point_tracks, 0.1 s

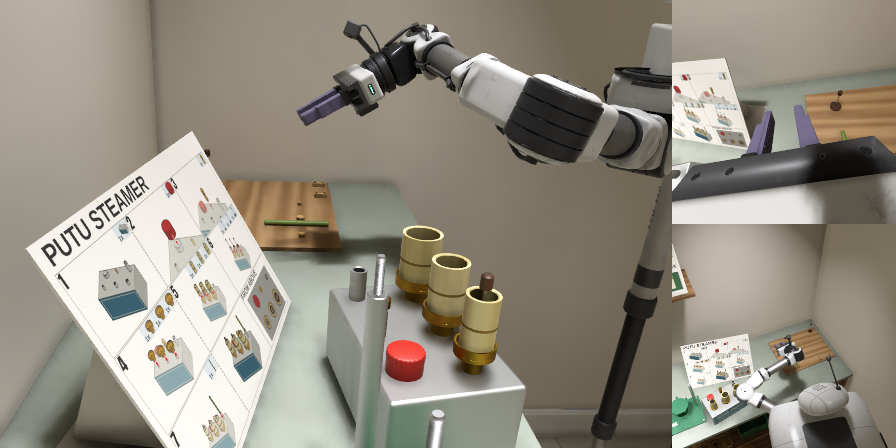R -48 -182 1013, -87 49 0, -21 -37 91, 29. Camera 473, 6 -93 -37
0: (368.8, 78.7, 1.013)
1: (308.4, 117.0, 0.991)
2: (303.6, 111.0, 1.035)

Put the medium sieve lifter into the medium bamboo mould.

0: (352.9, 80.4, 1.053)
1: (292.3, 115.1, 1.038)
2: (290.5, 109.5, 1.082)
